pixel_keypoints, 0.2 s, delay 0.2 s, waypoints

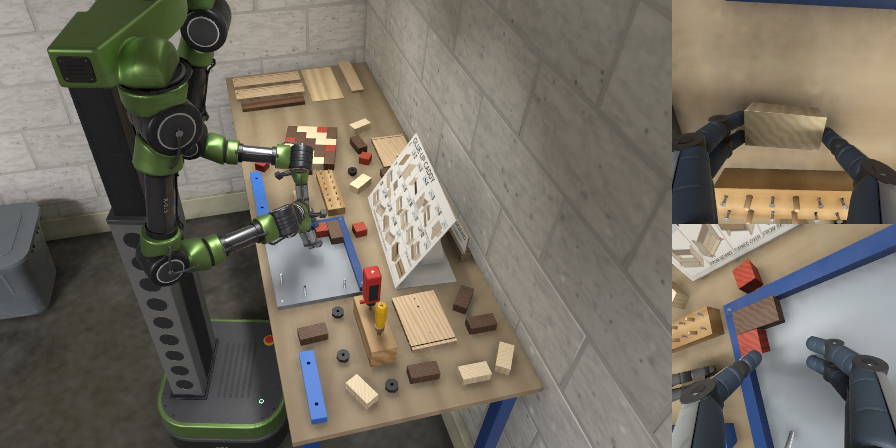R -63 29 1778, 36 44 82, 4 87 -49, 48, tips 0 -33 146, 12 32 146, -12 32 147. L -121 -92 1992, 0 72 69, -17 -68 71, 79, tips 0 48 146, 12 -48 147, -12 -48 147. Base. Camera 1345, 0 -72 -69

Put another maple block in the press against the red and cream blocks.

R460523447477548443468572443t500501499i500499500m500500500 L463414495463444492465466499t500474495i500520498m500520498
